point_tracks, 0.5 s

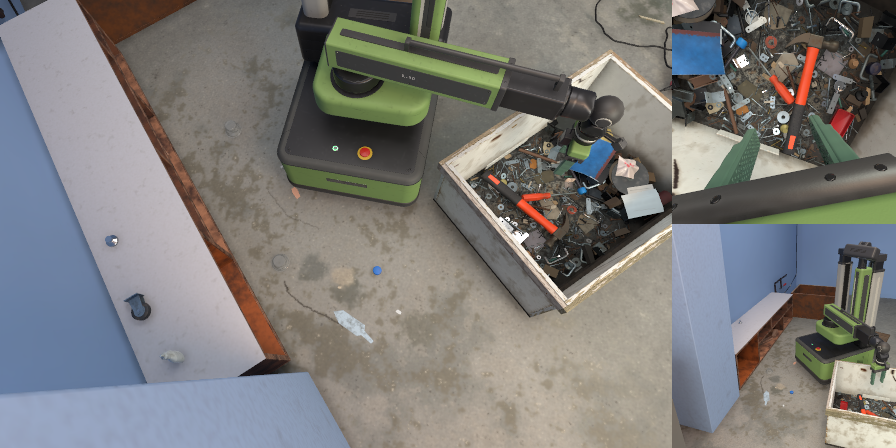R 668 -187 1261, 9 32 94, -36 89 -27, 64. Camera 1499, -9 -32 -94
0: (579.5, 139.1, 1.148)
1: (564.4, 147.6, 1.272)
2: (558.1, 171.7, 1.250)

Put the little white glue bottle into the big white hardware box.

0: (578.5, 145.1, 1.142)
1: (566.8, 153.9, 1.264)
2: (559.1, 178.7, 1.241)
